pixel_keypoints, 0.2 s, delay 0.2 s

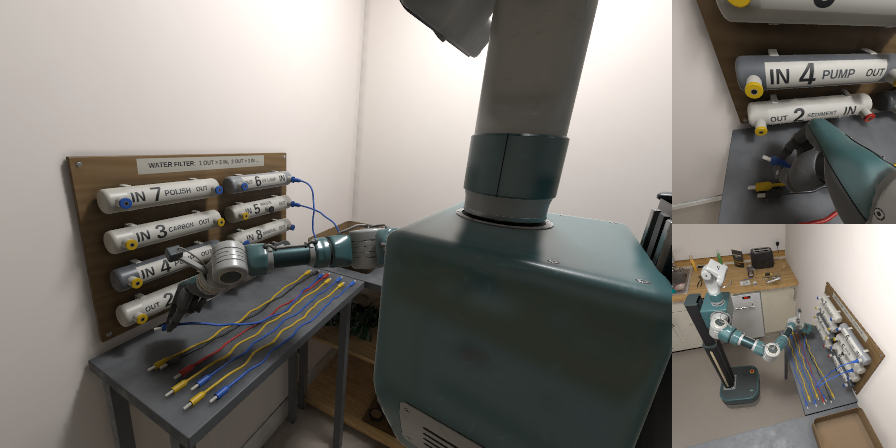R -377 227 694, -45 89 -9, -54 -19 82, 1, tips 16 36 124, 16 59 126, 7 45 62, -10 43 56, -22 42 51. Base. Camera 505, 5 -96 -27

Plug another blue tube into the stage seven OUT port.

R377538528351606535351602529t501510497i501491497m500500500r500501501l500500500 B500500500
